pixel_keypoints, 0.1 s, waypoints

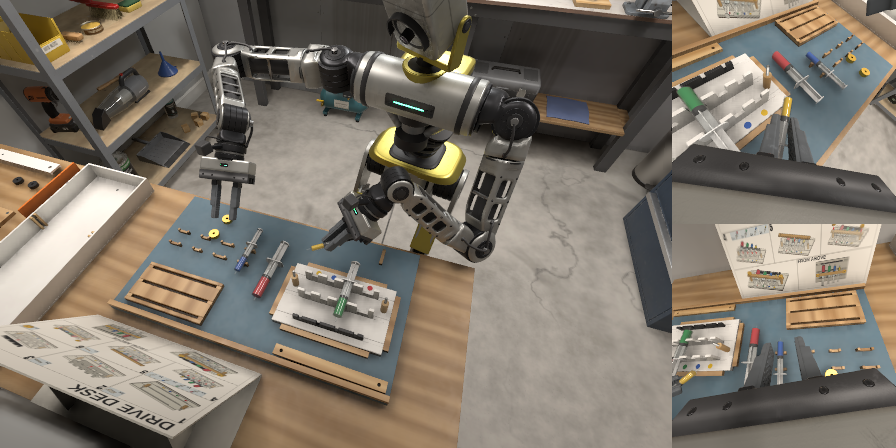R -251 -23 783, -12 99 7, -99 -13 11, 30. L -15 43 814, -69 60 41, -33 -76 57, 12. Base. Camera 771, -1 -62 -79

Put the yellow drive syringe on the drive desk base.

R393404500 L506479484478544452485552464 B500500500
